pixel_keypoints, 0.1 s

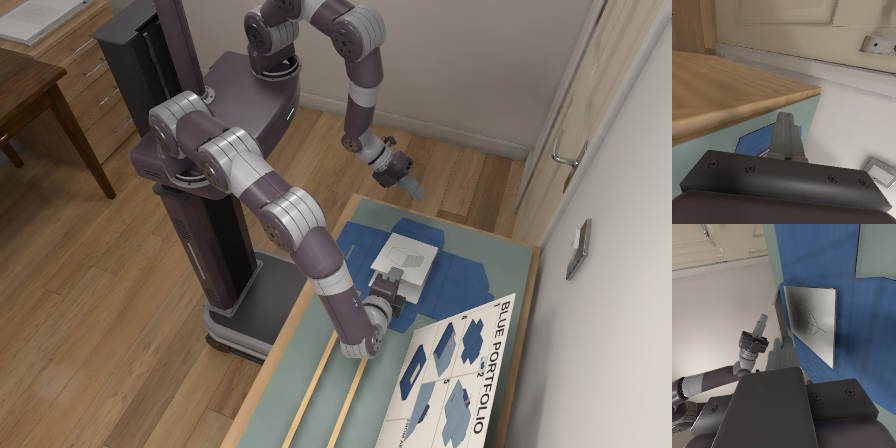R 134 114 1084, 40 -47 79, -12 83 55, 2. L 215 -79 1253, 74 61 28, 55 -30 -78, 0. Base. Camera 1012, -2 -62 -79

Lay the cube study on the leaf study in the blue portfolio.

R541627508560567501556590513 L548414503583457503578461503 B500500500
